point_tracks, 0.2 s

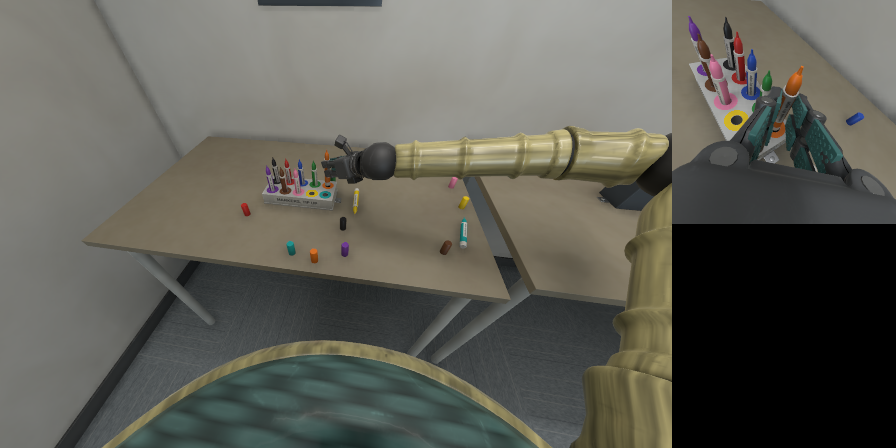R -16 -180 715, -52 -16 84, 80 -43 41, 17. Base. Camera 518, 0 -69 -72
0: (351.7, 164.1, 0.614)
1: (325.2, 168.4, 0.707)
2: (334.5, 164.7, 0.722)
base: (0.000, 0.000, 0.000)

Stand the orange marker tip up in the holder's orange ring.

0: (351.6, 167.7, 0.622)
1: (327.5, 170.6, 0.719)
2: (332.6, 168.6, 0.727)
